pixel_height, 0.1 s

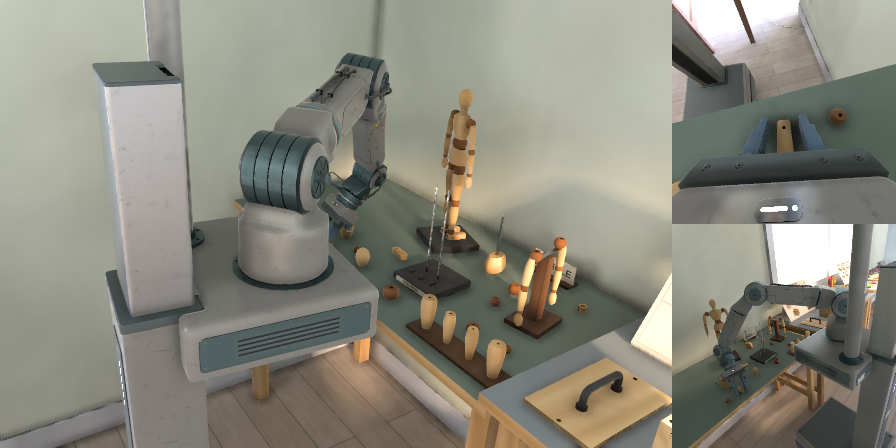R -20 684 1393, -57 79 -24, -37 1 93, 42. Base. Camera 703, 2 41 91, 100 -4 0

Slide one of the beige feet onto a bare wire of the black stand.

R316241018500500499468
